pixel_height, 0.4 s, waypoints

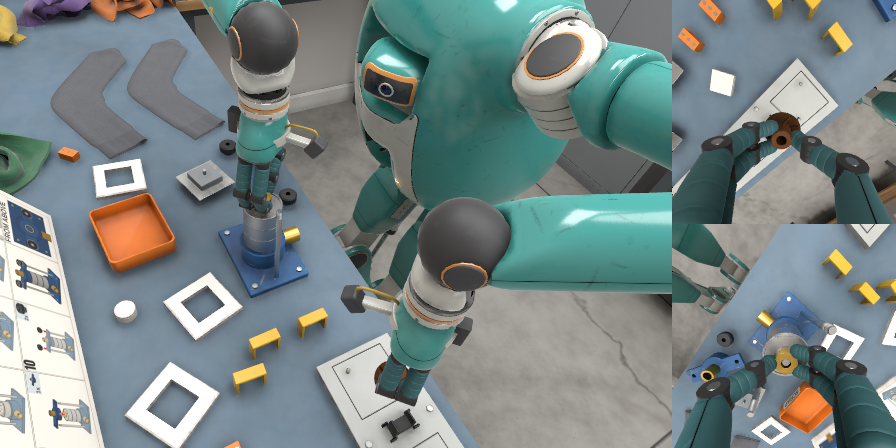R -45 487 474, 0 100 0, -30 0 -95, 13, tips 0 -16 144, 12 14 145, -12 15 146. L 134 506 230, 0 100 0, 30 0 95, 11, tips 0 14 144, 12 -14 146, -12 -14 146. Base. Camera 629, 9 75 66, 99 -12 0

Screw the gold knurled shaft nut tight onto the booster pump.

R264195141500599500487t500528485i500477489m500474487 L398369122500500500489t500482491i500517492m500516493 B500500500
